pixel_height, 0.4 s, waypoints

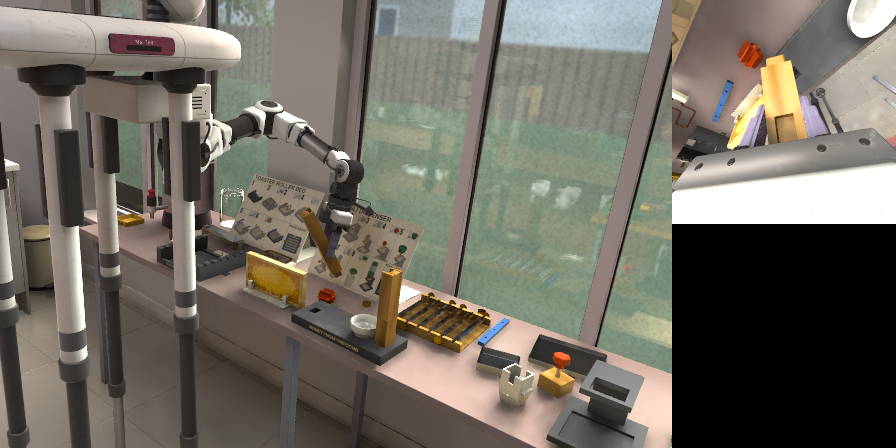R 20 537 1409, -18 98 -6, 32 0 -95, 43. Base. Camera 733, 2 31 95, 100 -8 0

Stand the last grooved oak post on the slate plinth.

R324261171498552528488
